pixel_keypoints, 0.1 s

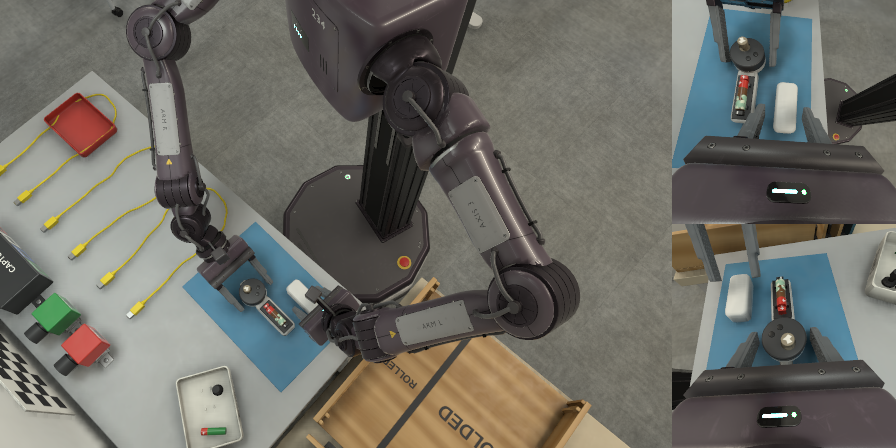R -180 149 1187, 54 74 41, -70 66 -26, 74. L -57 164 1153, -47 -15 87, 71 -66 26, 53. Base. Camera 2033, 1 -36 -93

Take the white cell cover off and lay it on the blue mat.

R382542500433577500400625499 L491651486476603485450639484 B500500500
